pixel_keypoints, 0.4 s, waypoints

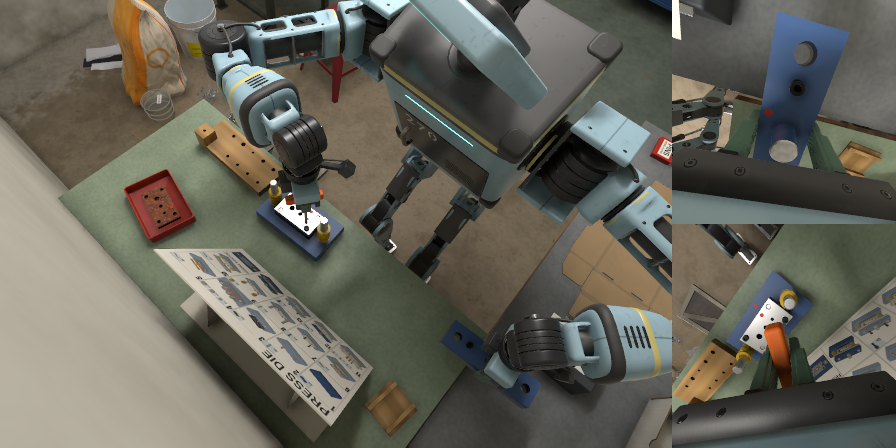R -67 -45 864, -3 44 90, 21 88 -43, 15. L 313 284 828, -5 45 89, -63 68 -38, 56. Base. Camera 938, 4 -44 -89

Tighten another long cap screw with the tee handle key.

R463405493462449488469456501 L679688489645723492660684488 B500500500
